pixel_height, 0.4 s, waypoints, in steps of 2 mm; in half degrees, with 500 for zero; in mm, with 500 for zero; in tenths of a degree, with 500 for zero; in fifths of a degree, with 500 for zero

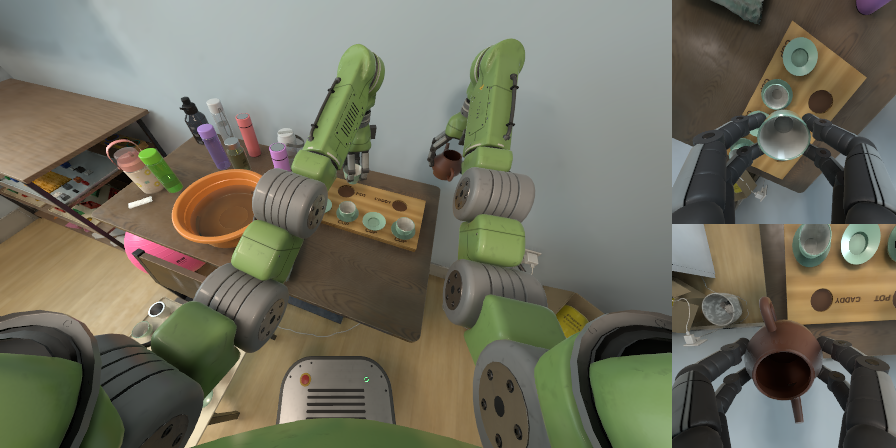R 339 435 552, 0 100 0, -92 0 39, 72, tips 19 -45 147, 18 44 147, -18 43 147, -18 -44 147. L 50 434 513, 0 100 0, -16 0 99, 38, tips 19 27 146, 18 -27 146, -18 -26 146, -18 27 146. Base. Head 0 53. Camera 1385, 0 80 59, 100 0 0

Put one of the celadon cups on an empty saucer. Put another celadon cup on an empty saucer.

R447161476500500500485t500508500i500486499m500487499r500515499 L373201435500515500485t500491498i500514496m500512497r500487497 B500500500
